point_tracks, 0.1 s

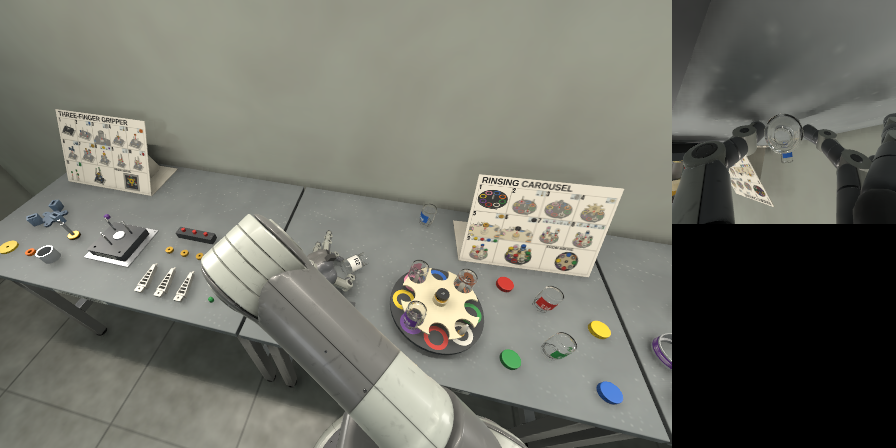R 28 146 973, 58 8 81, -52 -73 44, 48, tips 0 -37 176, 30 124 157, 0 34 179, -30 125 157. Base. Camera 854, 0 -66 -75
0: (321.0, 268.6, 0.876)
1: (348.8, 275.2, 0.959)
2: (338.0, 258.8, 0.988)
3: (0.000, -0.037, 0.176)
4: (0.030, 0.124, 0.157)
5: (0.000, 0.034, 0.179)
6: (-0.030, 0.125, 0.157)
base: (0.000, 0.000, 0.000)

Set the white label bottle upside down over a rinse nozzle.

0: (321.0, 268.5, 0.876)
1: (347.3, 272.9, 0.962)
2: (339.3, 260.8, 0.984)
3: (0.000, -0.018, 0.170)
4: (0.030, 0.117, 0.163)
5: (0.000, 0.004, 0.168)
6: (-0.030, 0.118, 0.163)
